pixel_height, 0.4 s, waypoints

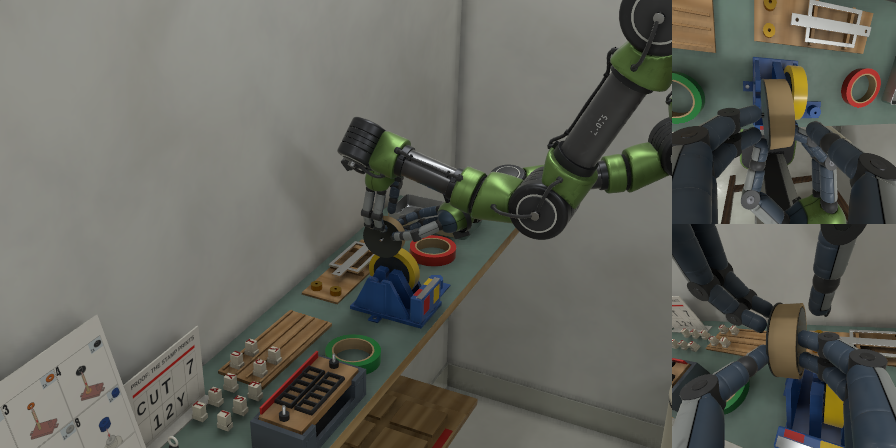R 112 880 1698, -92 37 13, 18 12 98, 23, tips 0 -19 144, 12 20 147, -12 20 146. L 83 849 1711, 5 97 22, 49 -22 84, 42, tips 0 30 145, 12 -29 147, -12 -29 146. Base. Camera 1074, -1 45 89, 100 2 0

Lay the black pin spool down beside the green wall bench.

R416231192521497495486t500513496i500487496m500488496 L384202254500500500499t500500500i500500500m500500500 B500500500
